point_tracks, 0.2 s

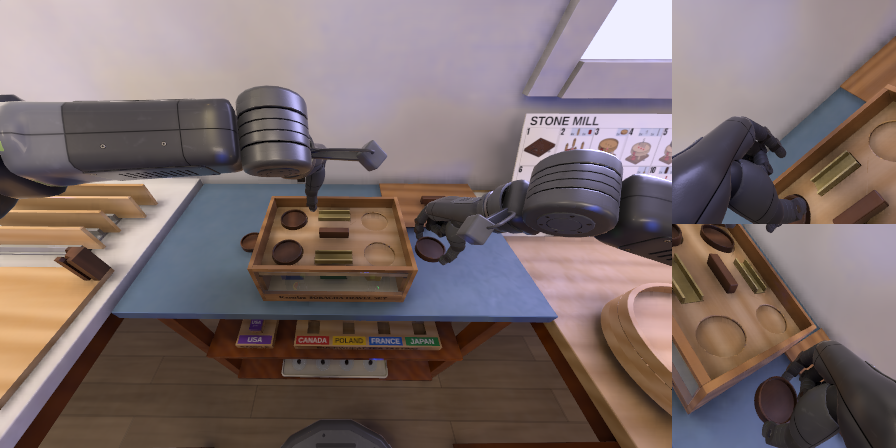R 186 43 437, 0 70 72, -43 -65 63, 32, tips 15 14 124, 15 79 125, 7 44 65, -10 41 58, -21 40 52. L -39 -63 444, -3 55 83, -12 82 -55, 34, tips 15 -13 125, 15 -81 125, 7 -44 74, -10 -41 66, -22 -40 59. Base. Head 0 32. Camera 437, 0 -70 -71
0: (454.2, 196.8, 0.351)
1: (440.3, 254.8, 0.420)
2: (421.6, 235.9, 0.453)
3: (0.015, 0.014, 0.124)
4: (0.015, 0.079, 0.125)
5: (0.007, 0.044, 0.065)
6: (-0.010, 0.041, 0.058)
7: (-0.021, 0.040, 0.052)
10: (311.6, 138.6, 0.345)
11: (312.8, 201.5, 0.430)
12: (317.3, 181.3, 0.459)
13: (0.015, -0.013, 0.125)
14: (0.015, -0.081, 0.125)
15: (0.007, -0.044, 0.074)
16: (-0.010, -0.041, 0.066)
17: (-0.022, -0.040, 0.059)
base: (0.000, 0.000, 0.000)
head: (-0.002, 0.561)

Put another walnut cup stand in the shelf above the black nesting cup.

0: (454.7, 164.8, 0.322)
1: (437.8, 229.6, 0.397)
2: (422.0, 217.0, 0.419)
3: (0.016, 0.029, 0.122)
4: (0.017, 0.064, 0.123)
5: (0.007, 0.044, 0.064)
6: (-0.010, 0.041, 0.057)
7: (-0.021, 0.041, 0.052)
10: (271.9, 138.2, 0.355)
11: (281.0, 204.4, 0.430)
12: (293.5, 181.9, 0.468)
13: (0.015, -0.005, 0.125)
14: (0.015, -0.088, 0.125)
15: (0.007, -0.044, 0.073)
head: (-0.003, 0.559)
